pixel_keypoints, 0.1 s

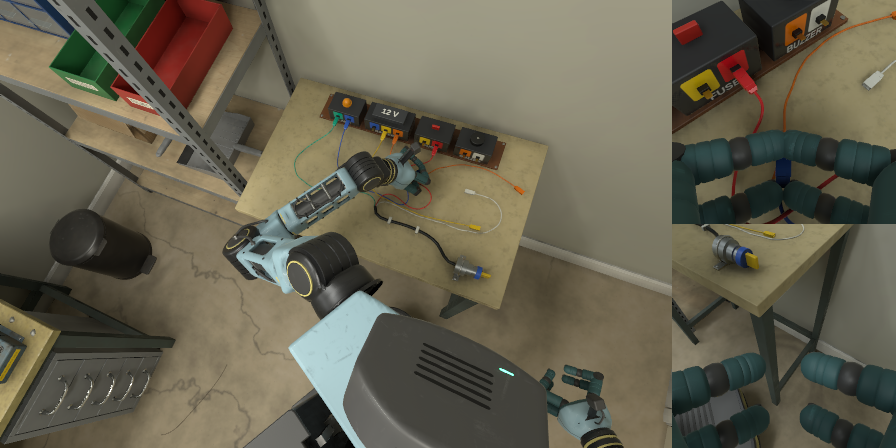R 449 300 799, -10 -58 81, 97 -25 -5, 18, tips 19 -17 109, 19 17 109, -19 17 109, -19 -17 109. L 216 -138 999, 70 -11 70, 47 82 -33, 0, tips 19 4 107, 19 -5 107, -19 -8 109, -19 7 109. Base. Camera 983, -13 -30 -94

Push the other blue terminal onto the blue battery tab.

R752802500t500500500i500500500m500499500r500500500 L535411513560403521554397520t500486486i500520478m500522475r500478475 B500500500
